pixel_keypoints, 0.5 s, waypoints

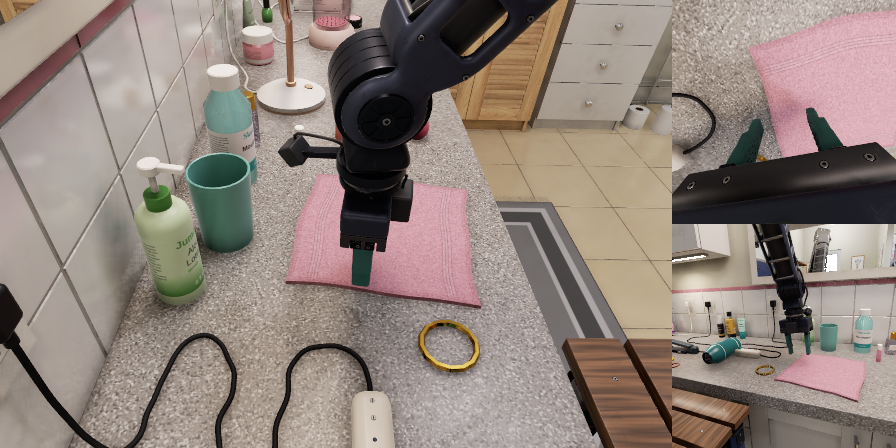R 34 35 578, -1 67 74, 14 -73 67, 60. Camera 453, 3 -76 -65

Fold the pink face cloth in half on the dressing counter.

R531467556521606550528531546
